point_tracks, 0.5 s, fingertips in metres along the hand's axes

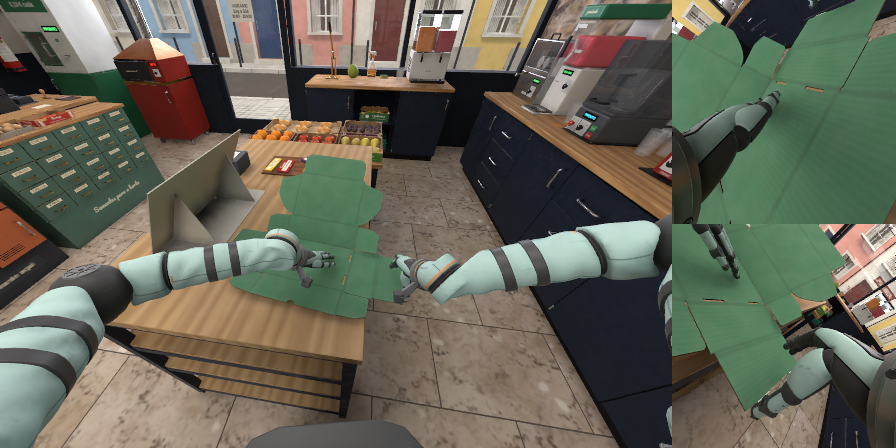R 167 151 596, -2 69 72, -13 -72 68, 81, tips 13 -10 103, 18 88 105, 3 89 105. L -66 152 648, -6 78 62, -57 48 -67, 24, tips 47 -87 63, 23 -120 82, 4 -126 89. Base. Camera 1418, 0 -74 -67
0: (409.8, 253.3, 0.509)
1: (404.4, 297.8, 0.562)
2: (392.1, 263.9, 0.630)
3 thumb: (0.013, -0.010, 0.103)
4 index: (0.018, 0.088, 0.105)
5 middle: (0.003, 0.089, 0.105)
10: (312.0, 245.5, 0.574)
11: (307.3, 280.3, 0.633)
12: (316.9, 270.6, 0.663)
13 thumb: (0.047, -0.087, 0.063)
14 index: (0.023, -0.120, 0.082)
15 middle: (0.004, -0.126, 0.089)
base: (0.000, 0.000, 0.000)

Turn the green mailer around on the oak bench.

0: (396.0, 299.3, 0.457)
1: (391.3, 345.3, 0.506)
2: (381.6, 302.7, 0.577)
4 index: (0.018, 0.089, 0.104)
5 middle: (0.004, 0.089, 0.106)
10: (312.2, 250.6, 0.585)
11: (307.8, 284.3, 0.646)
12: (317.4, 274.4, 0.675)
15 middle: (0.004, -0.129, 0.085)
